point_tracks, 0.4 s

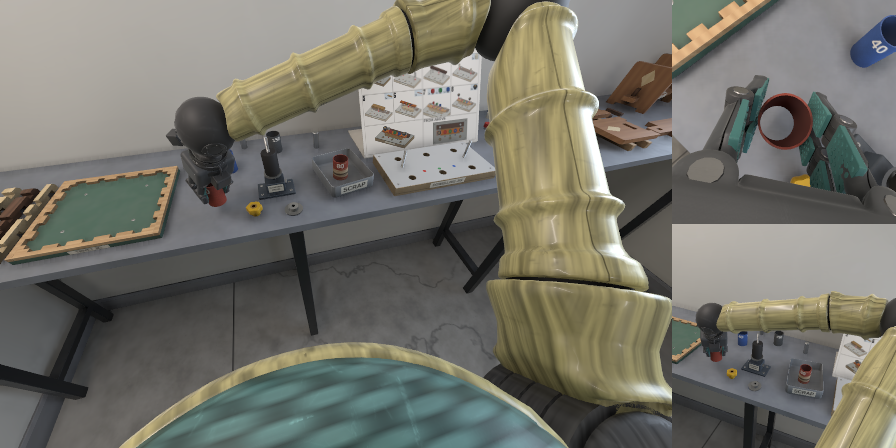R -299 -88 593, -41 28 87, 68 -54 50, 42. Camera 453, 0 -68 -74
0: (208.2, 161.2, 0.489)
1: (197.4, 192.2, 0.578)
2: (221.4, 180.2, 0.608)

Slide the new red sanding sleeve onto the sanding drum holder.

0: (218.0, 112.5, 0.444)
1: (208.0, 152.5, 0.538)
2: (233.6, 143.0, 0.565)
